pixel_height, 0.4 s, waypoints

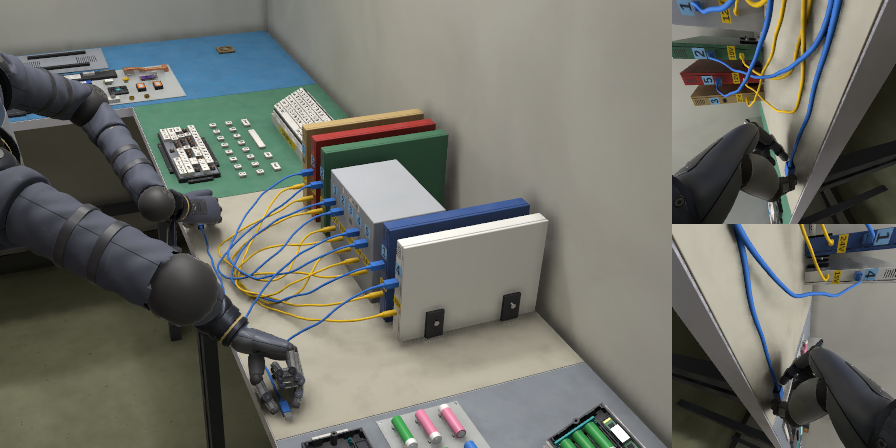R -77 971 1078, 26 66 -71, 94 0 35, 11, tips 15 28 124, 15 66 125, 6 43 74, -10 40 66, -22 39 60. L -295 971 1665, -23 65 72, -95 0 -31, 11, tips 15 -29 125, 15 -65 126, 6 -44 74, -10 -40 66, -21 -39 59. Base. Camera 983, 0 50 86, 100 -1 0

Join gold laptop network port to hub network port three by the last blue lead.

R283403010500500500493t500505500i500496500m500500500r500500500l500501500 L200223010500500500489t501494500i501506500m500501499l501500499 B500500500
